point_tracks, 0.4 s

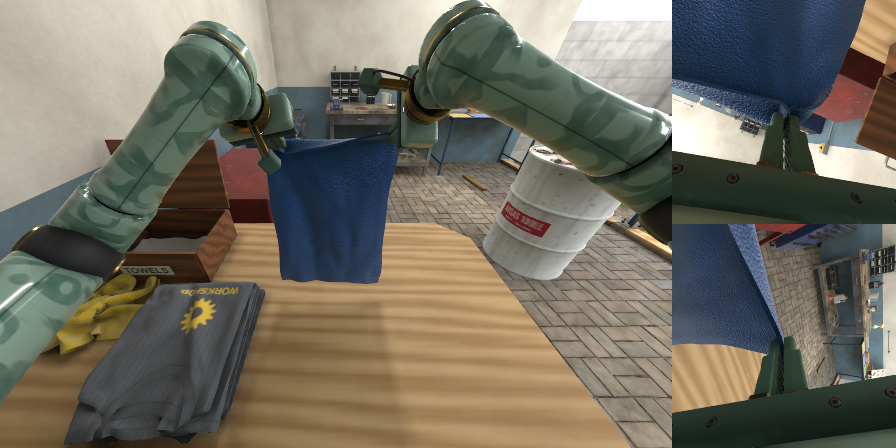R 116 -176 442, -8 -2 100, 1 -100 -1, 3. L -117 -165 454, 7 -1 100, -98 17 7, 4. Base. Head 0 36. Camera 1395, 0 -81 -59
0: (422.5, 102.2, 0.322)
1: (393.7, 139.8, 0.442)
2: (393.8, 128.2, 0.442)
10: (250.4, 113.0, 0.334)
11: (271.3, 142.9, 0.455)
12: (282.8, 140.5, 0.453)
base: (0.000, 0.000, 0.000)
head: (0.001, 0.628)

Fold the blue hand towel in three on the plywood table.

0: (417.7, 132.5, 0.339)
1: (391.8, 160.3, 0.459)
2: (392.0, 150.5, 0.459)
10: (255.6, 144.3, 0.353)
11: (274.1, 165.4, 0.474)
12: (284.5, 163.5, 0.473)
head: (0.002, 0.628)
